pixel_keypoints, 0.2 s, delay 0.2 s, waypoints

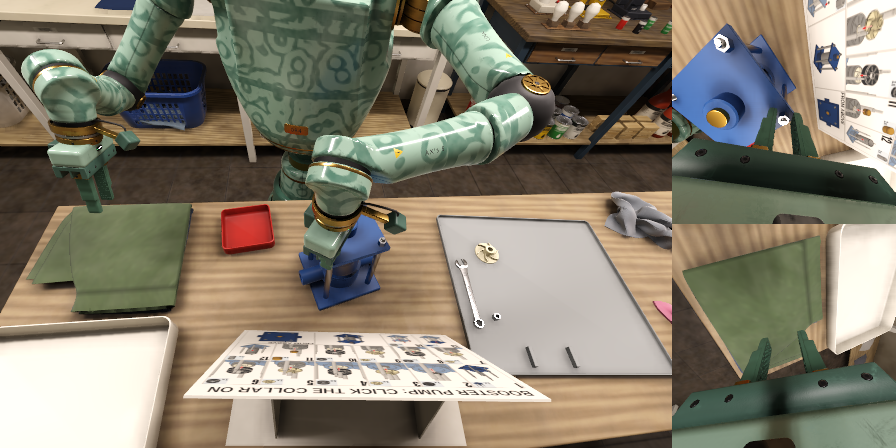R -451 -46 595, -15 82 56, 14 57 -81, 38. L -9 56 542, -8 58 81, -44 71 -55, 21. Base. Camera 660, 8 -59 -81

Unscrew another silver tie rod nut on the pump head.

R246372499272451499258475499 L500483500483549514506543487 B500499500
